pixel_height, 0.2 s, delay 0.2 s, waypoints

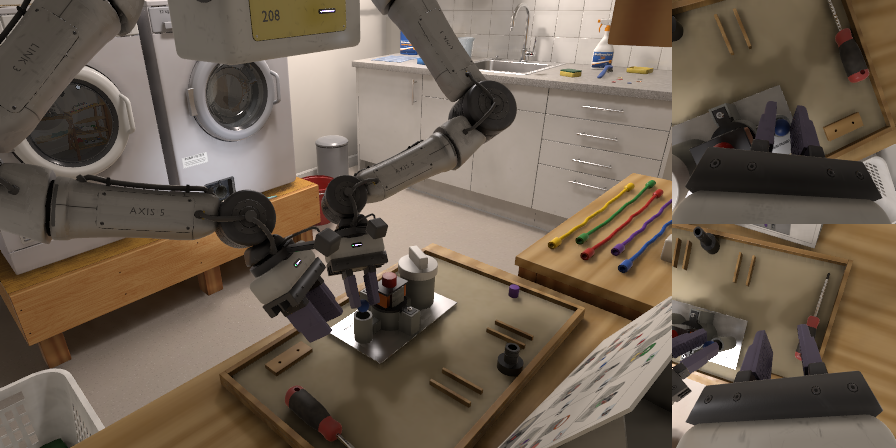R -35 408 544, 56 80 -22, -35 -1 -94, 34. L 28 464 674, 16 77 -62, -97 0 -25, 21. Base. Camera 570, -2 43 90, 100 4 0

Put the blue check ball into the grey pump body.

R321320163500500500501 L363302096500500500497 B500500500
